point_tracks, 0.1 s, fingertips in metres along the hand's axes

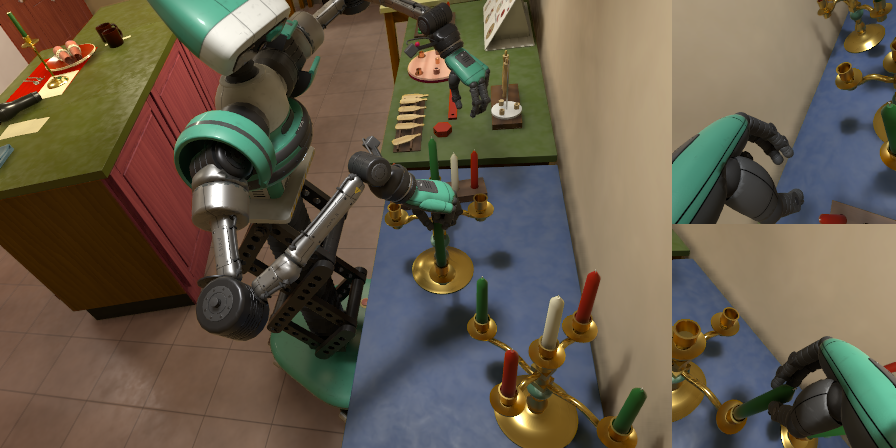R 201 -2 926, 24 67 70, 96 -27 -7, 11, tips 16 34 124, 24 60 125, 7 60 125, -10 43 56, -22 42 51. L 324 -287 1152, 22 69 70, -60 -47 65, 36, tips 15 -21 124, 23 -72 126, 6 -72 125, -10 -40 66, -22 -39 59. Base. Camera 1022, -22 -68 -70
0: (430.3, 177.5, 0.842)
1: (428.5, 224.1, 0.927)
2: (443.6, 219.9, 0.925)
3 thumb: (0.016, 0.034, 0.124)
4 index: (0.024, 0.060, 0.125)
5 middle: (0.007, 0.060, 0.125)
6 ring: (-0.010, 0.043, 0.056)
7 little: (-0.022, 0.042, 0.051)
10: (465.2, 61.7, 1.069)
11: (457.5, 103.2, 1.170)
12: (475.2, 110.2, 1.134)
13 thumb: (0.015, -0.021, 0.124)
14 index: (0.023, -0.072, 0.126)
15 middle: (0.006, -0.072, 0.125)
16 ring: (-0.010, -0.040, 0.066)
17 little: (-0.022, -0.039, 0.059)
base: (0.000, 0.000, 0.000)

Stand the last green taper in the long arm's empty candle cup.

0: (430.6, 180.1, 0.846)
1: (431.4, 225.5, 0.931)
2: (441.2, 222.8, 0.930)
3 thumb: (0.018, 0.055, 0.116)
4 index: (0.022, 0.050, 0.121)
5 middle: (0.006, 0.049, 0.120)
6 ring: (-0.010, 0.042, 0.056)
10: (465.2, 61.6, 1.069)
11: (457.5, 103.2, 1.170)
12: (475.2, 110.1, 1.134)
17 little: (-0.021, -0.039, 0.059)
